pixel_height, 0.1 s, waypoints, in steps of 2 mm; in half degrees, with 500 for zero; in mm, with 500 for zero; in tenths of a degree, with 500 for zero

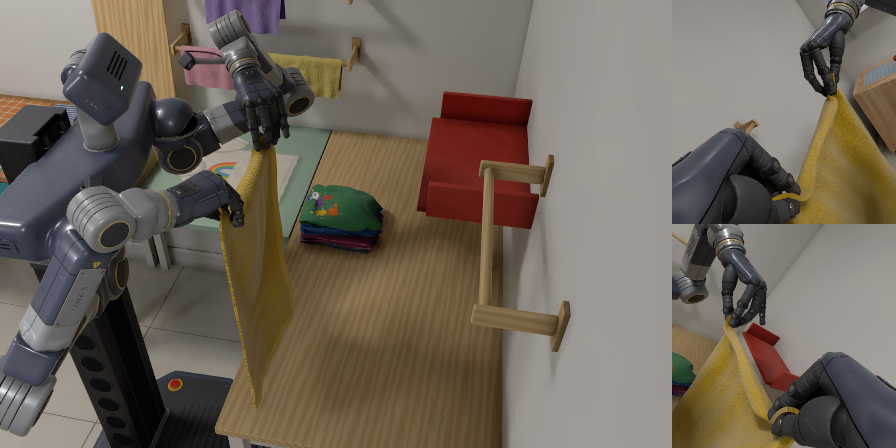R -184 645 790, 34 87 37, 59 -50 64, 0, tips 12 43 125, 22 51 126, 1 51 128, -13 47 122, -28 49 110. L -146 645 1006, 17 91 -37, -37 41 83, 0, tips 14 -38 125, 22 -51 126, 3 -47 126, -12 -47 122, -28 -88 110. Base. Camera 1982, 0 64 77, 100 0 0

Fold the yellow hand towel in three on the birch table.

R223214669501499499501t507538481i497478489m504486492r500501500l500500500 L259142669500500500500t505465482i497520491m502510494r500499500l500499500 B501500500
